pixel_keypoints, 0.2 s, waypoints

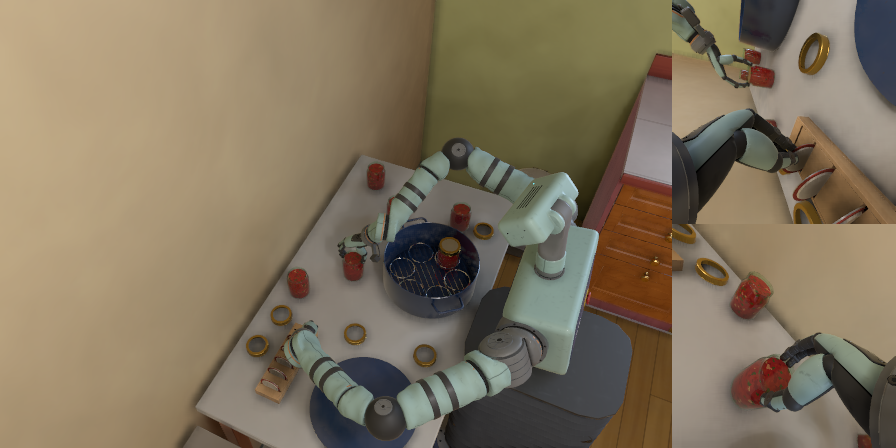R 54 103 1777, 4 65 76, -91 -30 30, 51, tips 13 10 104, 18 74 105, 3 73 105. L -99 323 1631, -40 42 82, -44 69 -57, 0, tips 13 -32 105, 18 -43 106, 3 -44 105. Base. Camera 2345, -4 -65 -76

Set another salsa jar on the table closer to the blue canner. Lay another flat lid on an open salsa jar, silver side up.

R516513501525553502508545500t501522496i500485499m500492499 L480652500463673500466665500t501493498i499507498m500501499 B500500500
